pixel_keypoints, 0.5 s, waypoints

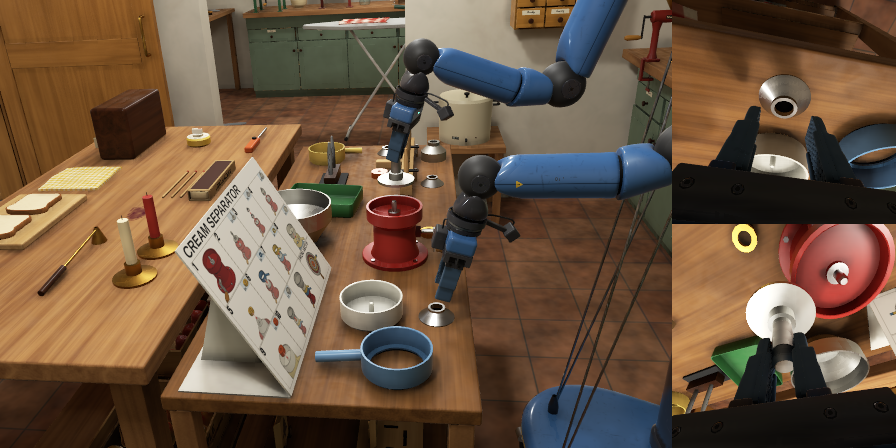R 134 -159 1382, -19 84 51, -38 41 -83, 21. L 201 116 1137, -20 87 44, -14 42 -90, 48. Base. Camera 664, -6 -90 -42

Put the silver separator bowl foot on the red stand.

R575322470564396465560400478 L625507500
